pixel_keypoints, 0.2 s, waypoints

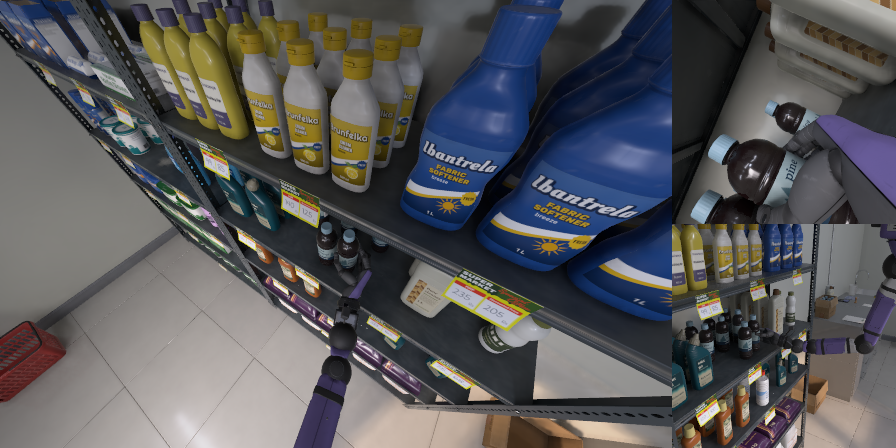R 39 85 679, -41 -86 30, 90 -33 28, 60, tips 15 10 122, 20 84 123, 4 85 123, -13 85 119, -28 92 103. Base. Head 33 51. Camera 1864, 0 -63 -78

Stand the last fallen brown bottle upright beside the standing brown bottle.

R530597507502546510521535504t504533492i500482499m500488498r500495500
